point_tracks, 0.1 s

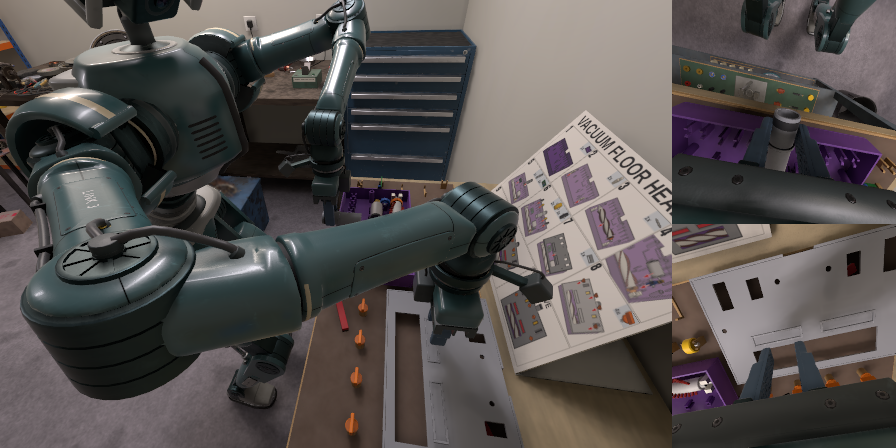R 150 151 444, 4 75 66, -15 66 -74, 27. L -10 -20 689, 5 74 67, 15 -66 73, 29. Base. Camera 507, -4 -75 -66
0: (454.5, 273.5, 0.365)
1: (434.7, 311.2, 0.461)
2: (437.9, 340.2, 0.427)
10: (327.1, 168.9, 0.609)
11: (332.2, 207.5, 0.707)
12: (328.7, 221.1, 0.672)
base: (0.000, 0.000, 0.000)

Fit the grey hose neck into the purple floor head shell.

0: (454.6, 273.5, 0.365)
1: (434.7, 311.1, 0.462)
2: (437.9, 340.1, 0.427)
10: (327.1, 169.6, 0.609)
11: (332.0, 209.3, 0.704)
12: (329.1, 220.4, 0.675)
